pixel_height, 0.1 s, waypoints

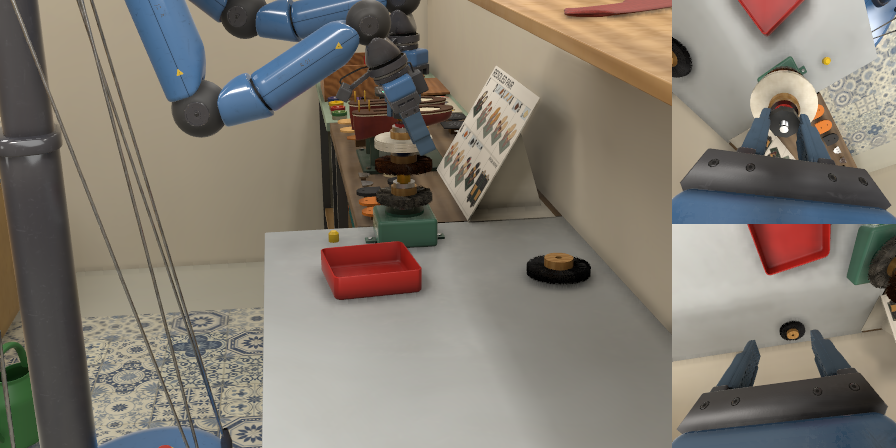R 134 409 1673, 39 92 3, -8 0 100, 72. L 118 412 1938, 0 100 0, -78 0 63, 38. Base. Camera 682, -1 32 95, 100 4 0

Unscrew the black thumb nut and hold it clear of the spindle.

R421139273500499501500 L402109272500470500490 B500500500
